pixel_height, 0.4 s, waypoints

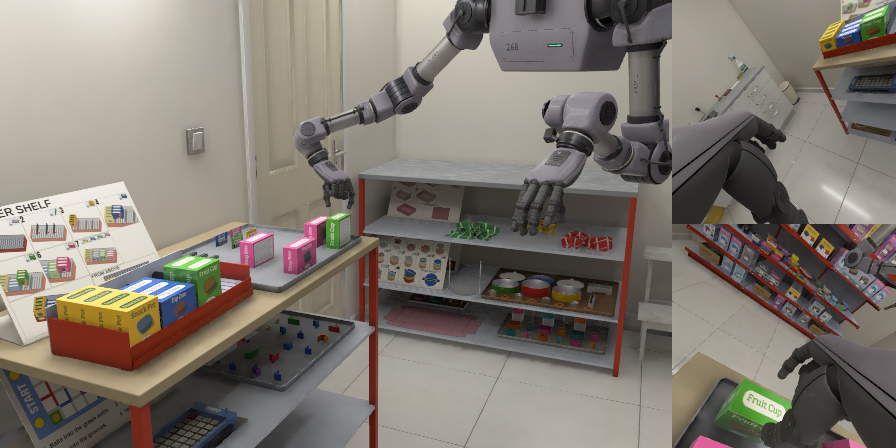R 1 421 1910, 0 100 0, 84 0 -54, 36, tips 15 11 124, 24 81 126, 5 43 74, -11 40 66, -27 37 59. L 375 290 1137, 0 100 0, 83 0 56, 96, tips 15 12 123, 26 -105 124, 5 -106 125, -16 -106 122, -40 -102 103. Base. Camera 558, 0 25 97, 100 1 0

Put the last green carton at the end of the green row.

R337212108500500500501t500499500i500500500m500500499r500501500l500500500 L540221268 B501500500
